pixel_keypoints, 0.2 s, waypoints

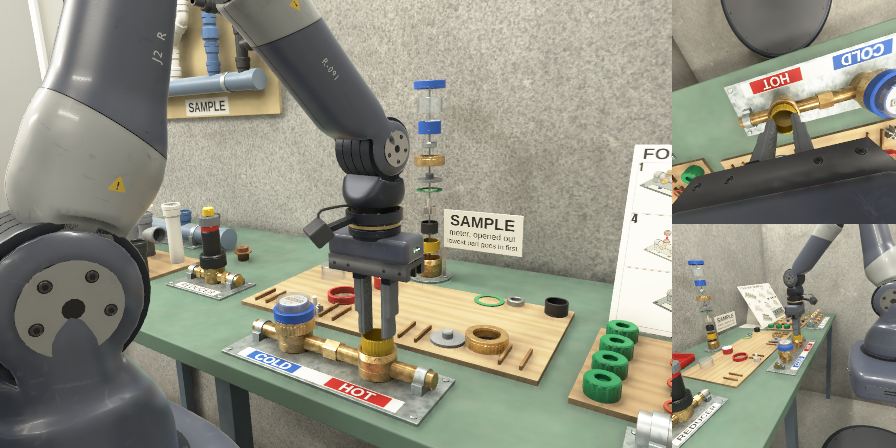R 52 128 612, 4 97 22, -81 -10 58, 23. Base. Camera 340, -4 -97 -23

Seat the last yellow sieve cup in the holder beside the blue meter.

R537522502554663502526652502
